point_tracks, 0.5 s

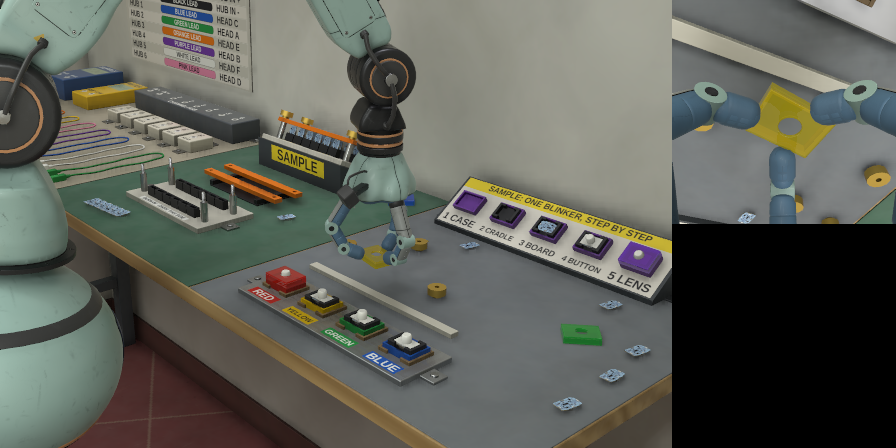R 58 45 1198, 1 93 36, -52 -31 80, 35, tips 0 -25 132, 24 12 133, -23 12 133. Base. Camera 1327, 0 -93 -36
0: (378.7, 171.6, 1.154)
1: (389.4, 263.1, 1.176)
2: (366.5, 249.3, 1.220)
3: (0.000, -0.025, 0.132)
4: (0.024, 0.012, 0.133)
5: (-0.023, 0.012, 0.133)
base: (0.000, 0.000, 0.000)

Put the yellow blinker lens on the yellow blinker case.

0: (323.7, 191.0, 1.099)
1: (334.7, 284.0, 1.129)
2: (314.1, 274.1, 1.157)
3: (0.000, -0.024, 0.131)
4: (0.020, 0.011, 0.131)
5: (-0.018, 0.011, 0.131)
